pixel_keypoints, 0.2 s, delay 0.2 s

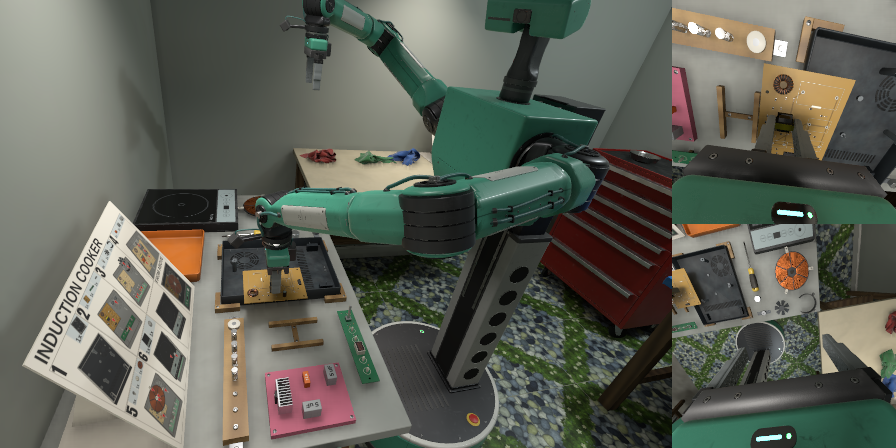R -73 -438 1084, -12 86 50, -24 -52 82, 110. L -149 146 857, -11 86 50, -24 -52 82, 25. Base. Camera 661, 12 -86 -50

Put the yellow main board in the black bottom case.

R479222500480293500472282500 L428511563427565547428573572 B500500500
